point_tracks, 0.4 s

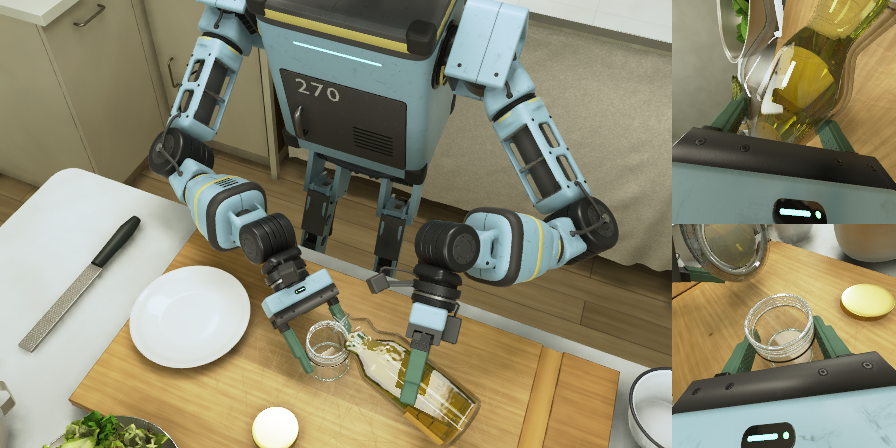R -10 203 992, 48 86 -15, -84 41 -36, 71. L 107 232 892, -25 97 -4, 19 9 98, 84. Camera 1910, 1 -65 -76
0: (292.1, 285.0, 1.011)
1: (352.4, 338.2, 1.009)
2: (303.5, 366.2, 0.976)
10: (431.2, 304.8, 0.897)
11: (413.3, 381.8, 0.943)
12: (407.8, 394.1, 0.841)

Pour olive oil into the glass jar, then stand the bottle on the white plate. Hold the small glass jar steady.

0: (292.0, 284.7, 1.011)
1: (349.8, 339.3, 1.008)
2: (306.1, 364.3, 0.978)
10: (426.7, 306.9, 0.901)
11: (414.8, 387.3, 0.935)
12: (405.7, 395.0, 0.845)
